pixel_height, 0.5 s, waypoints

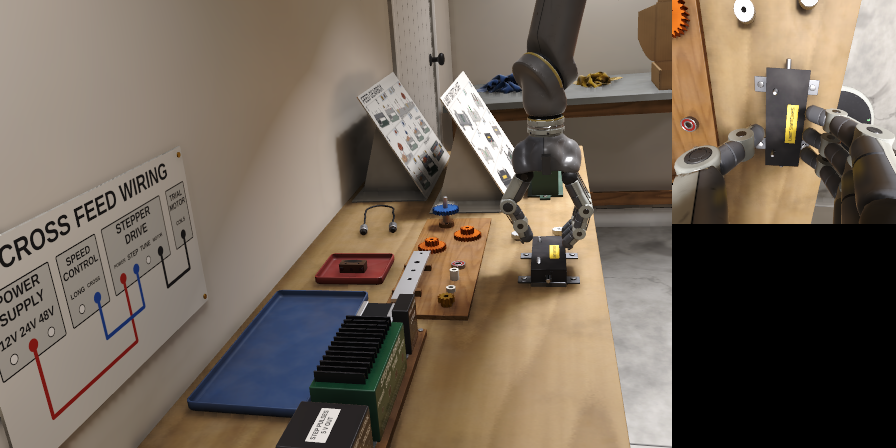R 325 448 1179, 0 100 0, 96 0 -27, 48, tips 0 -37 176, 30 34 178, 0 34 178, -30 34 178. Base. Camera 520, -4 32 95, 99 11 0

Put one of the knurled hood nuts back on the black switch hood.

R541216087500426500489t500508499i500495500m500495499r500495500 B500500500
